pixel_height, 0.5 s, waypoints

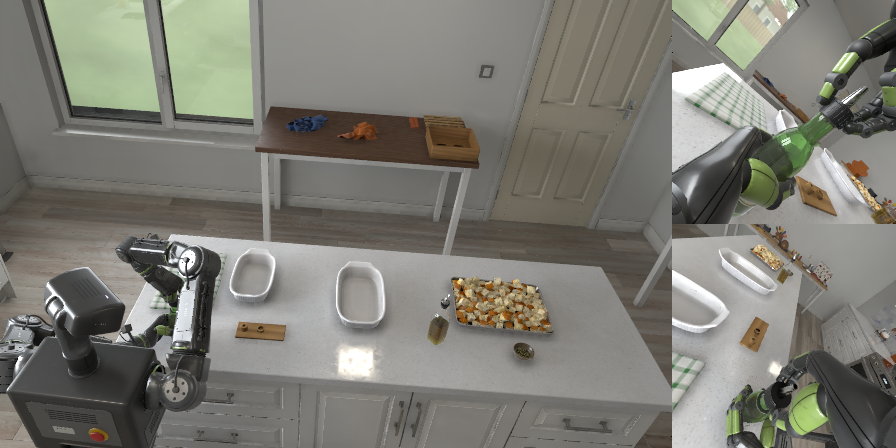R -449 1175 1149, 0 100 0, 98 0 -22, 32, tips 15 23 124, 24 71 126, 6 68 125, -10 42 57, -22 42 51. L -421 1290 1151, 98 8 17, 16 2 -99, 17, tips 16 -33 122, 20 -70 124, 4 -60 124, -12 -65 121, -27 -81 108. Base. Camera 1367, 4 59 81, 100 -6 0

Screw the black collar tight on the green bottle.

R174299192501431499514t500494500i500506500m500508500r500500506l501498508 L186324075499500500485t503477492i499510499m501506498r500504499l501501500 B500500500
